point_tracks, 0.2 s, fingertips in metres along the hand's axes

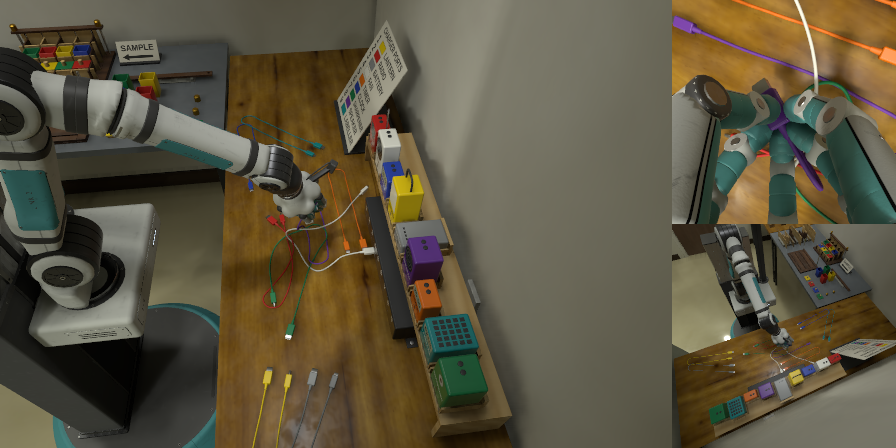R -64 -38 1066, 22 26 94, -37 91 -17, 7, tips 0 -18 143, 13 -5 149, 6 5 145, -6 6 145, -14 -5 149. Base. Camera 906, 1 -63 -78
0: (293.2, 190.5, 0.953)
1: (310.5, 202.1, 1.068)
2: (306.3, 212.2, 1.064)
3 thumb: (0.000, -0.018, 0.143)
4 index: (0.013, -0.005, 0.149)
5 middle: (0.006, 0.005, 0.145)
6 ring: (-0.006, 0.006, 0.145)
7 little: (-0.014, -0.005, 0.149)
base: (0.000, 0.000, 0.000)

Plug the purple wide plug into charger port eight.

0: (289.7, 207.6, 0.928)
1: (314.3, 217.3, 1.038)
2: (309.9, 224.8, 1.037)
3 thumb: (0.000, -0.017, 0.143)
4 index: (-0.005, 0.001, 0.138)
5 middle: (-0.001, -0.002, 0.139)
6 ring: (0.002, -0.002, 0.140)
7 little: (0.003, 0.001, 0.139)
